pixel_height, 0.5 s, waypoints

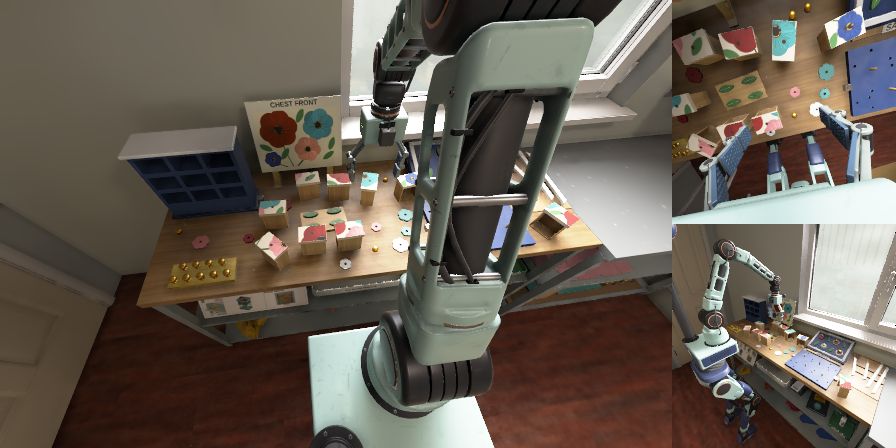R 106 473 514, 0 100 0, 99 0 14, 114. Base. Head -8 54. Camera 740, 0 81 59, 100 0 0

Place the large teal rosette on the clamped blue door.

R392187182501500500478 B500500500
